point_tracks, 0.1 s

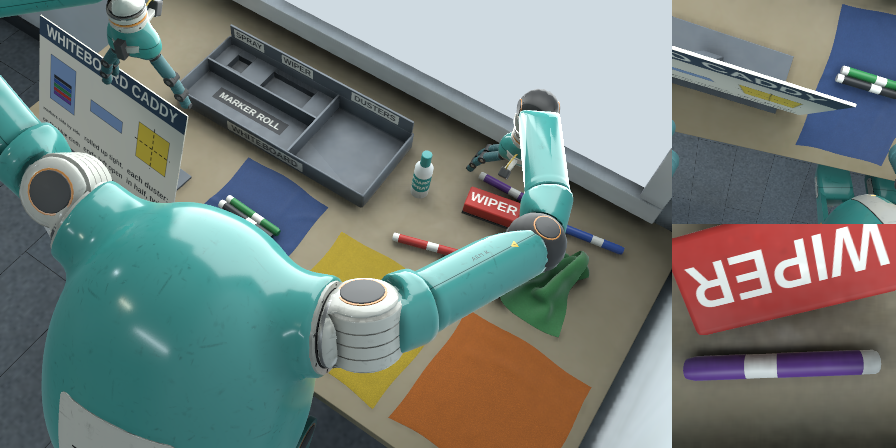R 357 -83 1510, -1 52 86, -83 -48 28, 126, tips 0 -87 138, 12 85 139, -12 85 139. L -324 -235 1259, -3 53 84, 91 36 -19, 126, tips 0 75 146, 12 -74 147, -12 -74 147. Base. Camera 1264, 3 -53 -85
0: (522.4, 147.1, 1.408)
1: (541.2, 199.2, 1.490)
2: (477.4, 166.1, 1.531)
3: (0.000, -0.087, 0.138)
4: (0.012, 0.085, 0.139)
5: (-0.012, 0.085, 0.139)
10: (131.9, 32.8, 1.158)
11: (183.2, 99.5, 1.245)
12: (109.4, 71.9, 1.273)
13: (0.000, 0.075, 0.146)
14: (0.012, -0.074, 0.147)
15: (-0.012, -0.074, 0.147)
base: (0.000, 0.000, 0.000)

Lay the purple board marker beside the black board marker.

0: (520.2, 151.8, 1.421)
1: (539.0, 203.1, 1.504)
2: (475.8, 170.2, 1.544)
4: (0.012, 0.086, 0.139)
5: (-0.012, 0.086, 0.139)
10: (132.0, 32.9, 1.158)
11: (183.2, 99.6, 1.245)
12: (109.4, 71.9, 1.273)
14: (0.012, -0.074, 0.146)
15: (-0.012, -0.073, 0.147)
